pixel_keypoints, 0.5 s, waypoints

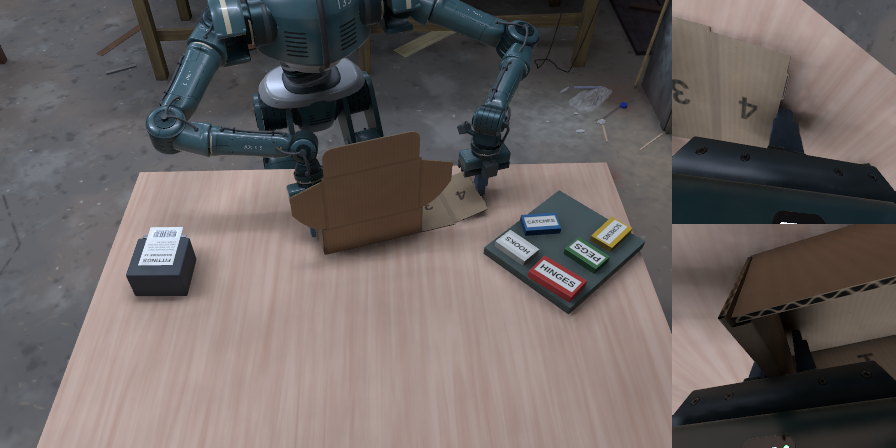R -37 13 1510, 16 88 45, 97 -23 11, 24. L 352 -84 1575, 6 69 72, 97 -22 13, 0. Base. Camera 1896, -6 -69 -72

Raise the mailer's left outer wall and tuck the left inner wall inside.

R474442504474514504492507504 L645359467644419469630421467
